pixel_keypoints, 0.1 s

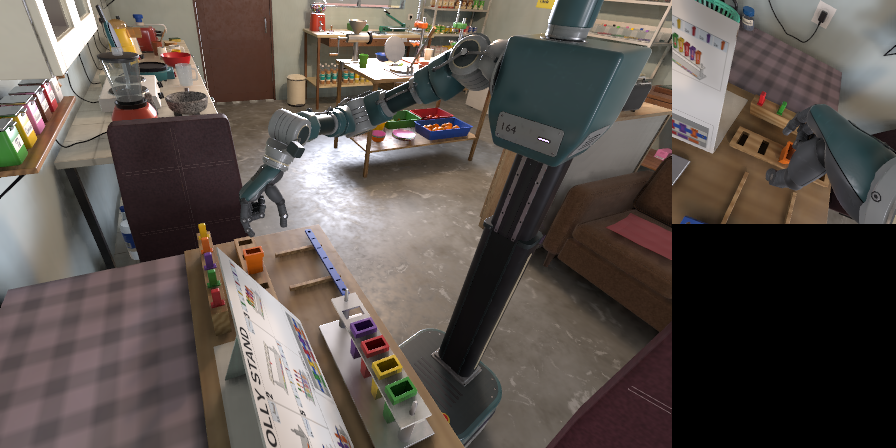R -157 6 793, 17 90 40, -92 29 -26, 39, tips 15 10 125, 15 83 125, 6 44 74, -10 40 66, -21 39 59. Camera 673, 6 -81 -58

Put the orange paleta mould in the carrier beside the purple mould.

R409424538428494540406501538t500499500i500500500m500500500r500500499l500500500
